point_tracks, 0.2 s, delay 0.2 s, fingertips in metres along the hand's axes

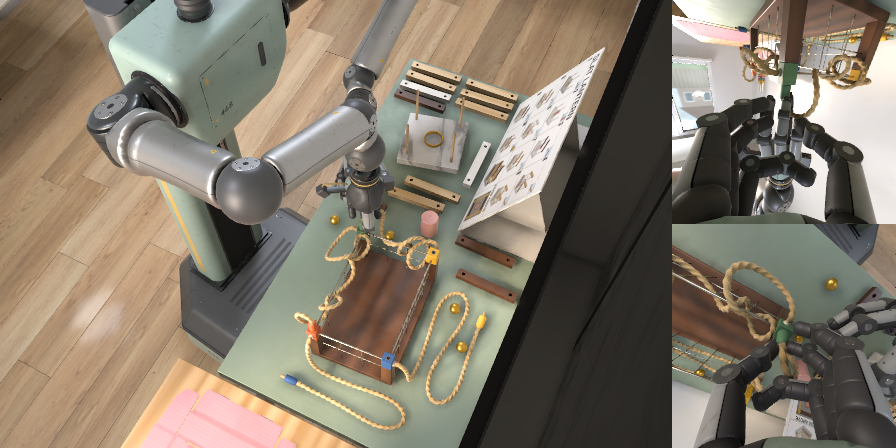R 61 -11 1519, 3 53 85, -16 -83 53, 5, tips 0 -13 145, 23 19 147, 0 9 145, -23 -21 97. L 56 -68 1552, 0 87 -49, 100 -2 -3, 23, tips 0 21 145, 23 -25 146, 0 -19 147, -23 22 97. Base. Camera 1442, -6 -52 -85
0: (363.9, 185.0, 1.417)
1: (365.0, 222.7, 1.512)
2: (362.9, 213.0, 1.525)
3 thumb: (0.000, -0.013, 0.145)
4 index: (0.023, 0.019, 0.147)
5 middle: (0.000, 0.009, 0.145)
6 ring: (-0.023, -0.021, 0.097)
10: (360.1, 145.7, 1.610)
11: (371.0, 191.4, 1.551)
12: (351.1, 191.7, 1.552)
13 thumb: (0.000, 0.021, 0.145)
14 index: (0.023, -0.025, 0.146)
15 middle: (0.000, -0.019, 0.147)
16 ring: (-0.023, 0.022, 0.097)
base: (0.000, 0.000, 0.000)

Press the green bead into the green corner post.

0: (363.0, 187.0, 1.421)
1: (363.5, 223.6, 1.518)
2: (361.8, 215.7, 1.528)
3 thumb: (0.000, 0.002, 0.140)
5 middle: (0.000, -0.006, 0.139)
6 ring: (-0.023, -0.021, 0.098)
10: (360.3, 145.9, 1.609)
11: (371.2, 191.6, 1.551)
12: (351.3, 192.0, 1.552)
13 thumb: (0.000, 0.021, 0.144)
14 index: (0.023, -0.024, 0.146)
15 middle: (0.000, -0.020, 0.147)
16 ring: (-0.023, 0.022, 0.098)
base: (0.000, 0.000, -0.001)
